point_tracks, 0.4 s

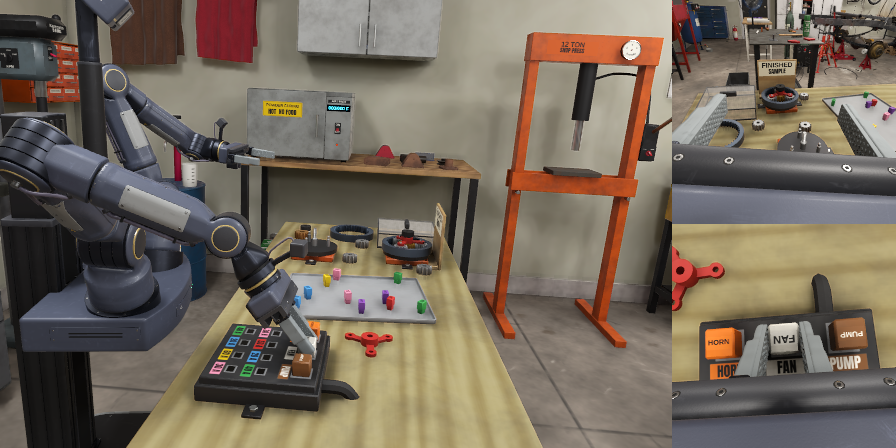R -47 198 863, 56 81 16, -7 25 -97, 29. L -218 -198 1550, 96 18 -21, -25 29 -92, 110. Base. Camera 472, 5 -97 -25
0: (264.9, 284.5, 0.843)
1: (308.6, 334.5, 0.887)
2: (304.9, 348.3, 0.839)
10: (225.8, 151.2, 1.575)
11: (253.8, 160.9, 1.490)
12: (270.4, 153.6, 1.610)
base: (0.000, 0.000, 0.000)

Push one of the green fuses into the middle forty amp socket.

0: (265.3, 277.7, 0.840)
1: (309.5, 326.7, 0.890)
2: (304.8, 343.5, 0.830)
10: (225.8, 151.4, 1.575)
11: (253.8, 161.0, 1.490)
12: (270.4, 153.7, 1.610)
